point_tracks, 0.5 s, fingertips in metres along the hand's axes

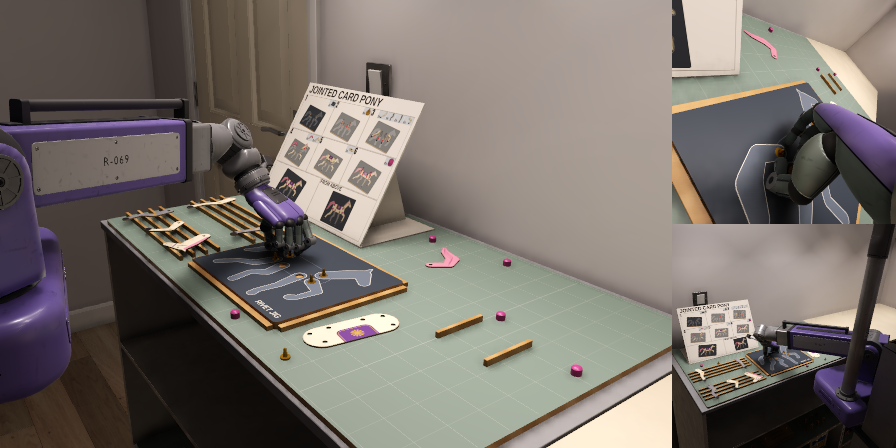R -87 58 1148, 0 95 33, 86 17 -49, 7, tips 18 30 104, 18 67 105, 6 36 87, -9 31 78, -18 32 70. Base. Camera 452, 0 -94 -33
0: (285.2, 191.4, 1.109)
1: (281.2, 253.5, 1.155)
2: (293.2, 256.2, 1.142)
3 thumb: (0.018, 0.030, 0.104)
4 index: (0.018, 0.067, 0.105)
5 middle: (0.006, 0.036, 0.087)
6 ring: (-0.009, 0.031, 0.078)
7 little: (-0.018, 0.032, 0.070)
base: (0.000, 0.000, 0.000)

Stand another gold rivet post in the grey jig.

0: (311.8, 177.7, 1.084)
1: (306.2, 242.2, 1.127)
2: (319.4, 244.1, 1.118)
4 index: (0.018, 0.065, 0.105)
5 middle: (0.006, 0.036, 0.086)
6 ring: (-0.009, 0.031, 0.077)
7 little: (-0.018, 0.033, 0.071)
